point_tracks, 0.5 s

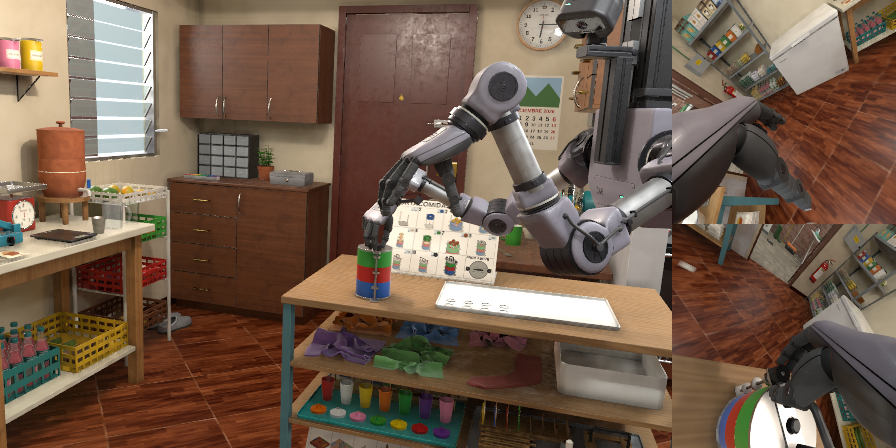R 132 65 1885, -9 96 25, -69 12 -71, 31, tips 15 24 124, 23 70 125, 5 70 125, -11 40 66, -27 37 59. L 139 -25 983, -4 98 18, 100 4 1, 96, tips 15 12 123, 26 -105 124, 5 -106 125, -16 -106 122, -40 -102 103. Base. Camera 1357, 4 -98 -18
0: (381.3, 206.5, 1.855)
1: (382.4, 242.7, 1.903)
2: (371.9, 245.1, 1.867)
3: (0.015, 0.024, 0.124)
4: (0.023, 0.070, 0.125)
5: (0.005, 0.070, 0.125)
6: (-0.011, 0.040, 0.066)
7: (-0.027, 0.037, 0.059)
10: (425.1, 132.9, 0.962)
11: (455.7, 208.8, 0.984)
12: (384.6, 206.0, 0.982)
13: (0.015, 0.012, 0.123)
14: (0.026, -0.105, 0.124)
15: (0.005, -0.106, 0.125)
16: (-0.016, -0.106, 0.122)
17: (-0.040, -0.102, 0.103)
base: (0.000, 0.000, 0.000)

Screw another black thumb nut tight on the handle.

0: (379.3, 205.5, 1.863)
1: (380.8, 242.2, 1.905)
2: (373.5, 244.8, 1.862)
7: (-0.027, 0.038, 0.059)
10: (425.1, 132.7, 0.961)
11: (455.7, 208.6, 0.983)
12: (384.6, 205.8, 0.982)
